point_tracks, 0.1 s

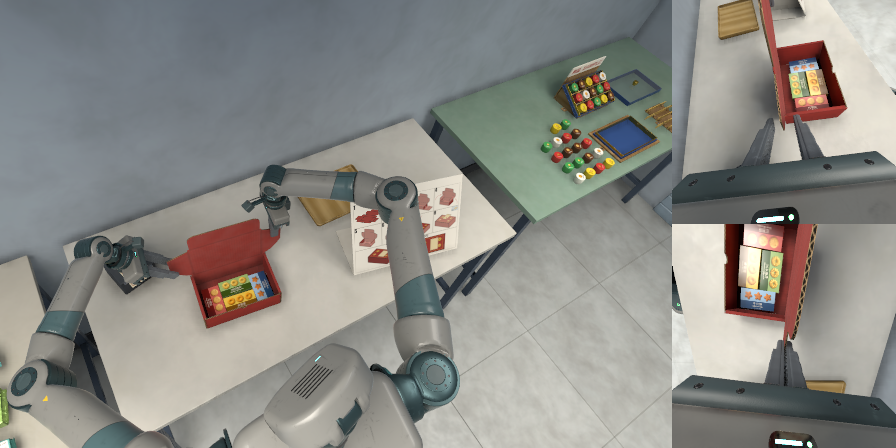R -197 24 1466, -13 54 83, -41 -79 45, 2. L -493 134 1390, 46 25 85, 41 79 -46, 36. Base. Camera 1438, 12 -55 -83
0: (273.3, 209.1, 1.366)
1: (273.8, 233.3, 1.461)
2: (271.4, 227.8, 1.471)
10: (137.8, 260.2, 1.288)
11: (173.0, 275.4, 1.377)
12: (168.3, 259.9, 1.403)
base: (0.000, 0.000, 0.000)

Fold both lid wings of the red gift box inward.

0: (273.3, 209.2, 1.366)
1: (273.7, 233.2, 1.462)
2: (271.5, 228.1, 1.471)
10: (137.8, 260.2, 1.287)
11: (171.5, 270.4, 1.385)
12: (169.8, 264.8, 1.394)
